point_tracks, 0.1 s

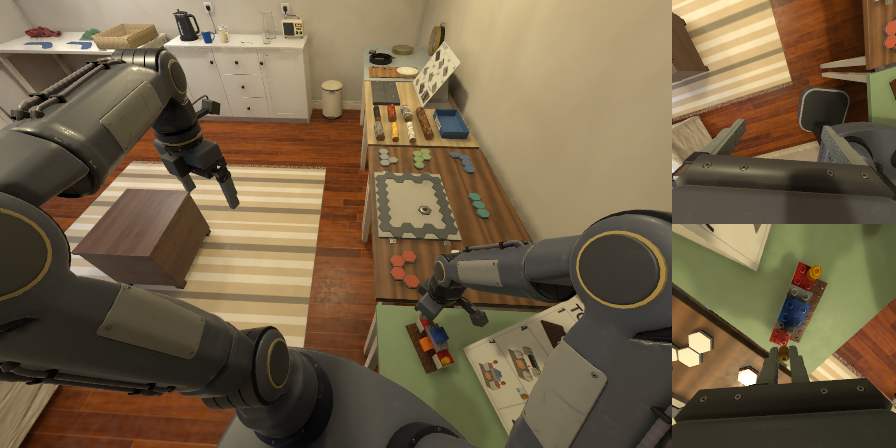R 243 236 673, 0 65 76, -74 51 -44, 14. L -263 -64 529, 0 65 76, 91 32 -28, 110. Base. Camera 763, 0 -65 -76
0: (440.4, 291.5, 0.581)
1: (429.8, 307.2, 0.680)
2: (422.3, 315.7, 0.665)
10: (183.5, 141.0, 0.438)
11: (234.3, 201.5, 0.512)
12: (186.6, 183.6, 0.547)
base: (0.000, 0.000, 0.000)

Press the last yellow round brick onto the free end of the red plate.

0: (438.8, 294.1, 0.591)
1: (427.2, 310.7, 0.687)
2: (422.9, 315.7, 0.678)
10: (183.4, 141.1, 0.438)
11: (234.3, 201.6, 0.511)
12: (186.5, 183.7, 0.547)
